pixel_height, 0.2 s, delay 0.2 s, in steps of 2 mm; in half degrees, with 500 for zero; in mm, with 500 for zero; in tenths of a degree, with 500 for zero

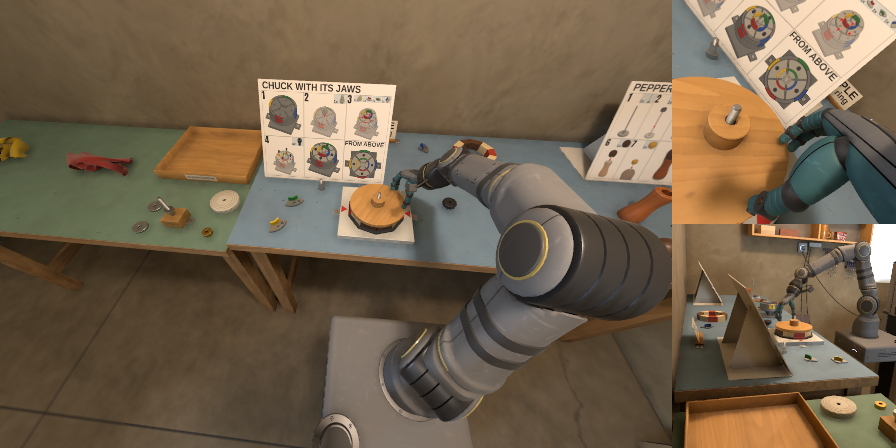R 186 503 471, -16 99 -5, -23 1 97, 62, tips 13 2 104, 18 76 105, 4 76 105. Base. Camera 1430, 0 81 59, 100 0 0

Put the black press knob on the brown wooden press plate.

R436191462501558487501t500500500i500500500 B500500500
